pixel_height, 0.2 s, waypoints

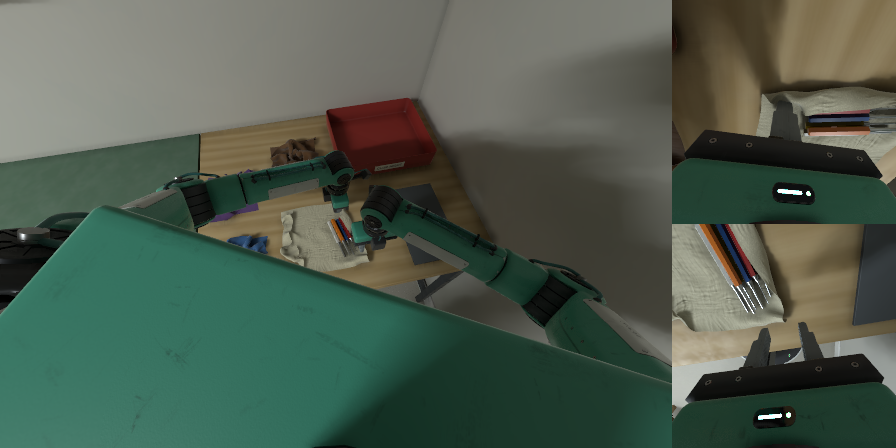R 96 686 292, 0 100 0, 98 0 20, 40. L 4 765 461, -1 100 -1, 21 -1 -98, 0. Base. Head 18 62. Camera 779, 0 88 47, 100 0 0

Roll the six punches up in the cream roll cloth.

R369245093 L339206012501500500501 E499500
